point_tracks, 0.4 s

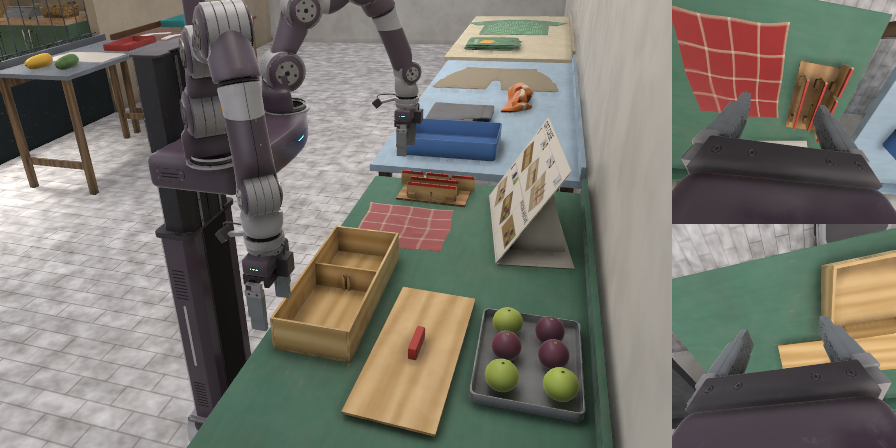R -117 150 1081, 4 89 46, 32 -45 84, 94. L 210 -232 1774, 4 89 46, 37 -44 82, 89. Base. Camera 809, -4 -89 -46
0: (264.5, 248.2, 1.026)
1: (257.4, 323.9, 1.033)
2: (282.9, 288.6, 1.129)
10: (405.8, 106.2, 1.719)
11: (410.1, 139.5, 1.819)
12: (400.2, 151.6, 1.730)
base: (0.000, 0.000, 0.000)

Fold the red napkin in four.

0: (287.6, 232.5, 1.096)
1: (288.1, 302.3, 1.105)
2: (297.0, 272.9, 1.196)
10: (406.1, 111.7, 1.730)
11: (414.1, 145.8, 1.818)
12: (396.5, 155.5, 1.751)
